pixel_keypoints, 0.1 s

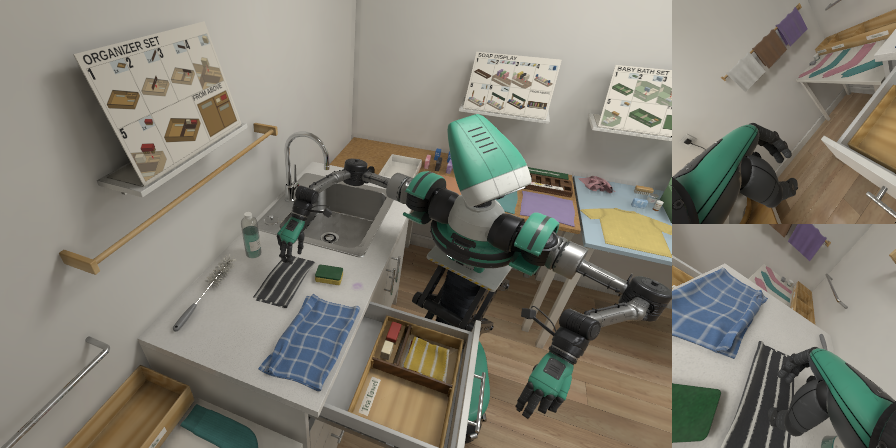R -148 112 1395, -1 81 58, -56 48 -68, 44, tips 15 17 124, 24 76 126, 7 77 126, -10 40 66, -21 40 59. L 449 421 922, -13 87 48, 66 -29 69, 29, tips 15 -25 124, 24 -69 125, 6 -70 125, -10 -40 66, -21 -39 60. Base. Camera 1164, 1 -81 -59

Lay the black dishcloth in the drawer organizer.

R451511497457545497449558500t500500500i500500500m500500500r500501499l500500500 L708713500693755503685777497t500500500i500501500m500500500r500500499l500500500 B500500500
